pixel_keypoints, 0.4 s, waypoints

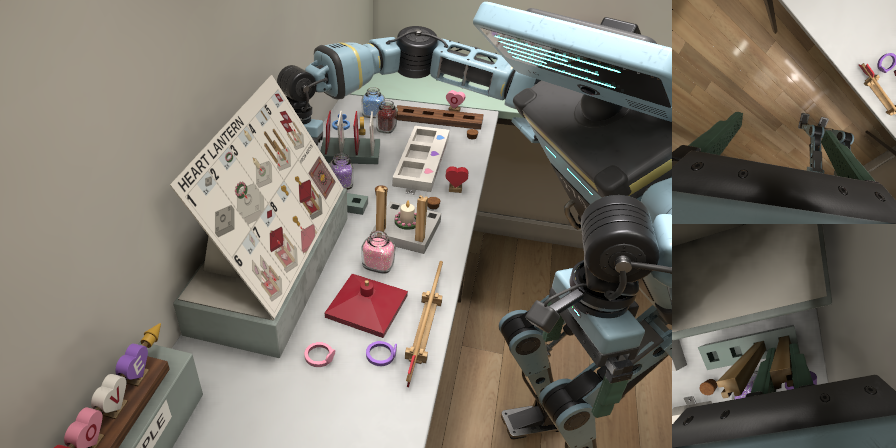R -90 -135 1477, -1 86 50, -96 -16 25, 18. L 300 179 766, 3 79 61, -22 -59 77, 110. Base. Camera 889, -3 -79 -61

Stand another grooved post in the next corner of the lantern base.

R469263440474342444467341441 B500500500
